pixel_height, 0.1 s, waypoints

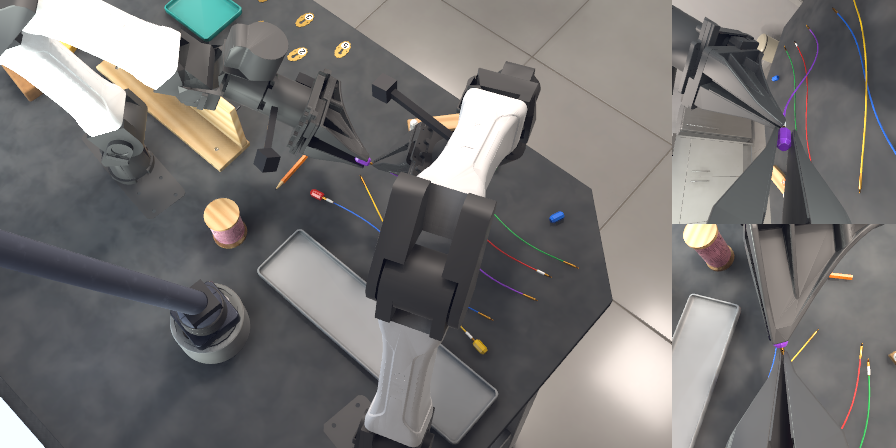R -29 947 568, -60 78 18, 30 1 95, 2. L -59 946 576, 87 41 -27, -46 87 -16, 11. Camera 1073, -8 89 45, 100 9 0

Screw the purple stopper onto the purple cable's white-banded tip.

R381163125499501499498 L358157128500500500498
